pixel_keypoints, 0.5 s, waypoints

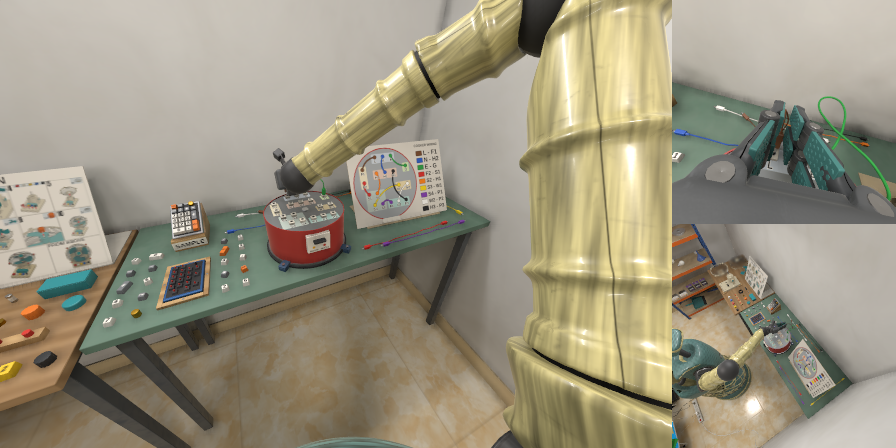R -172 -147 756, -35 -13 93, 92 -22 32, 11. Base. Head -18 34. Camera 494, 0 -83 -56

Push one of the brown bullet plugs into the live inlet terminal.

R455435494446439497452436493 B500500500
